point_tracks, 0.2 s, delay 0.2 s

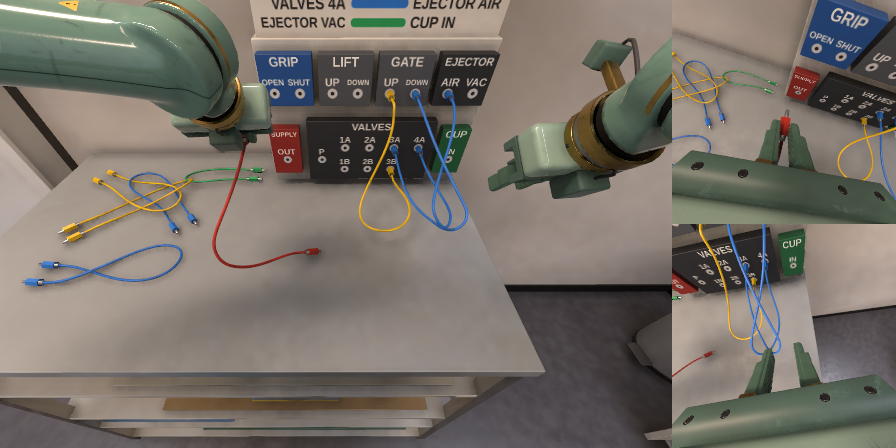R 240 -59 385, -5 16 99, 100 -7 6, 28. L -146 -141 443, -7 -1 100, 99 -7 7, 13. Base. Head 0 46. Camera 1286, 0 -69 -72
0: (593.2, 141.0, 0.266)
1: (492.7, 181.1, 0.383)
2: (525.9, 178.9, 0.386)
10: (216.8, 102.7, 0.323)
11: (253.7, 133.7, 0.444)
12: (232.6, 134.7, 0.442)
base: (0.000, 0.000, 0.000)
head: (0.000, 0.803)

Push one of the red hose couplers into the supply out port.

0: (593.6, 141.0, 0.266)
1: (492.8, 181.1, 0.383)
2: (526.1, 178.9, 0.386)
10: (259.0, 19.7, 0.295)
11: (284.5, 68.0, 0.415)
12: (270.7, 68.2, 0.414)
head: (0.000, 0.801)
